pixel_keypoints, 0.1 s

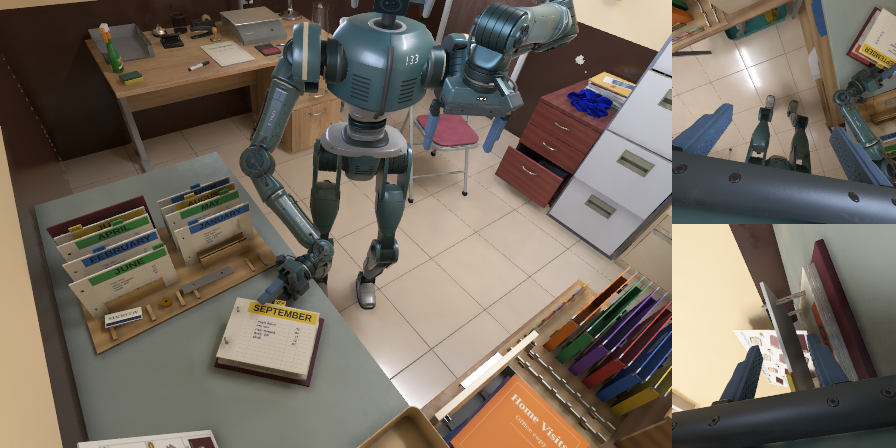R -173 202 925, -63 59 -51, 5 68 73, 51. L 236 -155 722, -8 68 73, -100 -3 -8, 110. Base. Camera 889, 8 -68 -73

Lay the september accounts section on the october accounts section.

R462573500427607497432632504 L642291500 B500500500
